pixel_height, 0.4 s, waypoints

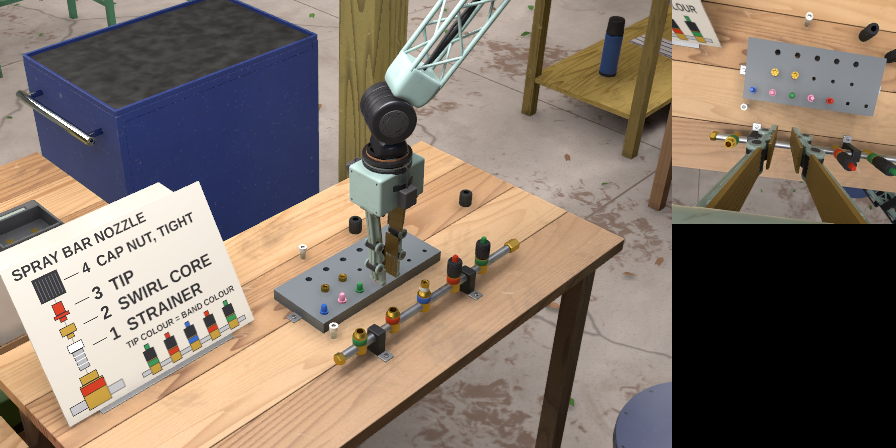R 98 1115 1466, 2 100 0, 72 -1 69, 26. Base. Camera 1248, 0 57 82, 100 0 0

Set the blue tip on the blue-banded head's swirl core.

R324287088500500502500 B500500500
